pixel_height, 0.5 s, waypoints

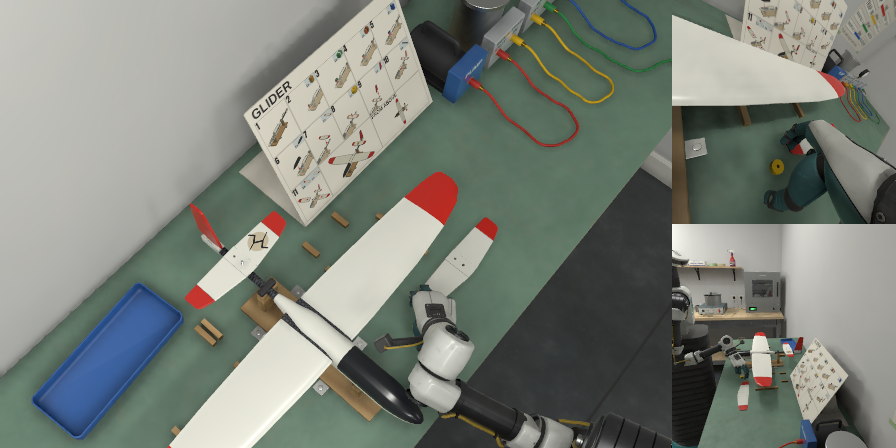R 205 1413 459, 0 100 1, -1 -1 100, 71, tips 15 4 124, 24 90 125, 6 90 125, -10 40 66, -22 40 59. Base. Camera 1441, 3 90 43, 100 -3 0

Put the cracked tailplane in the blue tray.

R423300155543472505499t500500500i500500500m500500500r500500500l501499501 B500500500
